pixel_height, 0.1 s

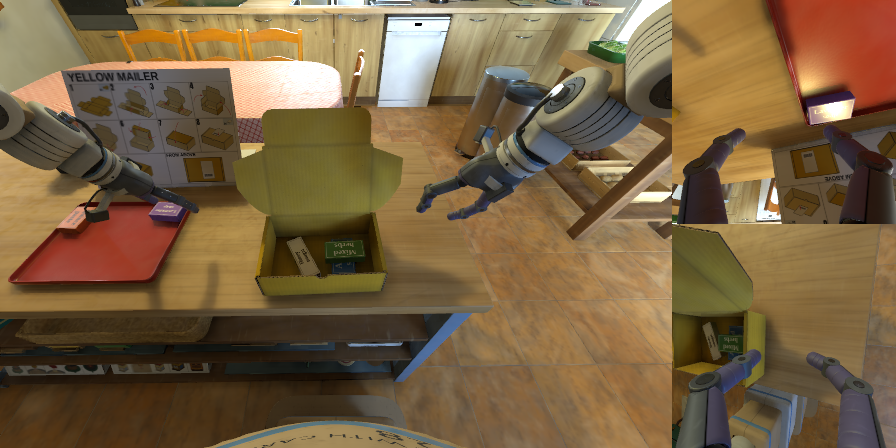R 195 337 334, -34 91 24, 94 34 4, 53, tips 0 -35 146, 0 34 147. L -365 388 406, 12 91 40, -96 1 28, 92, tips 0 55 146, 0 -54 147. Base. Head 0 48. Camera 482, 0 75 67, 100 0 0

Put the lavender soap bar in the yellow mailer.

R438210145500500500501t500500500i500500500 L161195082502483501501t500500500i500500500 B500500500
